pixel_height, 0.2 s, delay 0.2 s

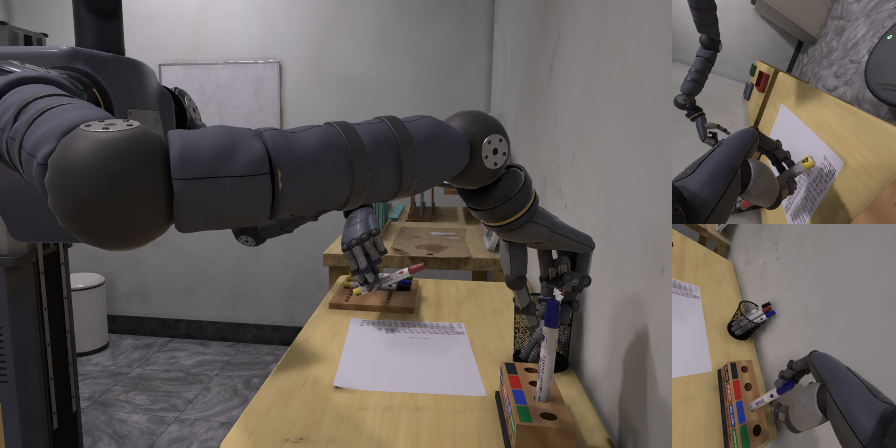R 228 202 601, 13 99 -2, 82 -10 56, 21, tips 16 31 124, 25 64 125, 4 71 127, -10 42 58, -22 41 53. L 69 273 1003, 43 88 -18, 32 4 95, 10, tips 15 -31 124, 24 -56 125, 6 -57 125, -10 -43 56, -22 -41 51. Base. Camera 354, 0 16 99, 100 0 0

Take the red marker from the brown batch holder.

R513275185509483513510t499494500i498510500m502499497r500499506l500499505 L382298079486512462490t502479493i498510496m499511495r500500500l500500500 B500500500
